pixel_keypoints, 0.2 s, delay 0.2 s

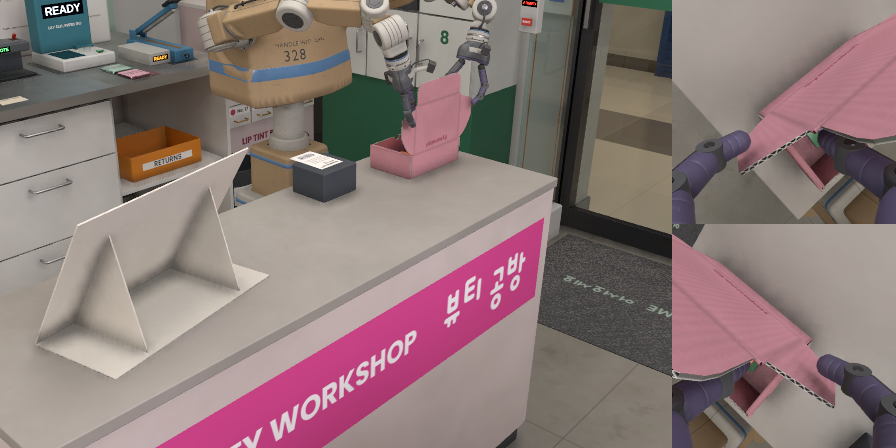R 193 -274 2050, 28 74 61, -11 65 -75, 47, tips 0 -32 146, 0 31 147. L 345 -343 2200, -22 97 10, -94 -18 -30, 47, tips 0 32 146, 0 -32 147. Base. Camera 775, 0 -91 -41

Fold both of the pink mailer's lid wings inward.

R563277500575328498575347501t500500500i500500500 L636244500616305501636313499t500500500i500500500 B500500500
